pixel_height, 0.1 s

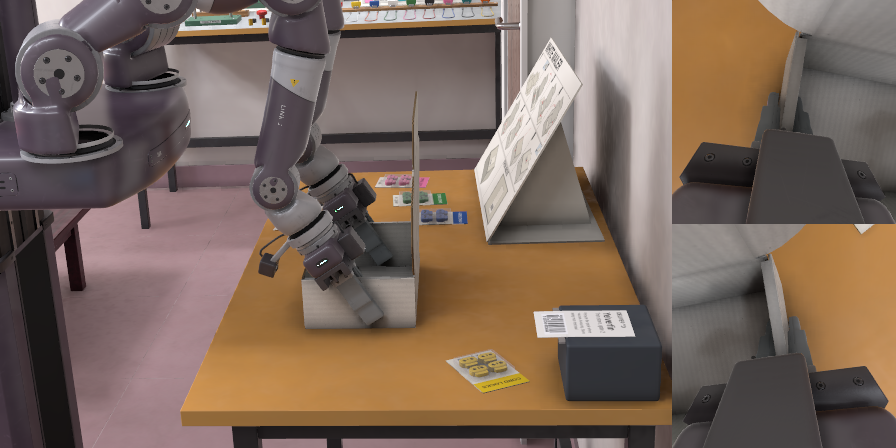R 16 624 1430, 55 84 -5, -10 0 -100, 13. L 39 625 1659, 54 84 -5, -9 1 -100, 14. Base. Camera 652, -2 33 94, 100 5 0

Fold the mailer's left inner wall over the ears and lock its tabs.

R372309026500500499494 L382255018500500497514 B500500500
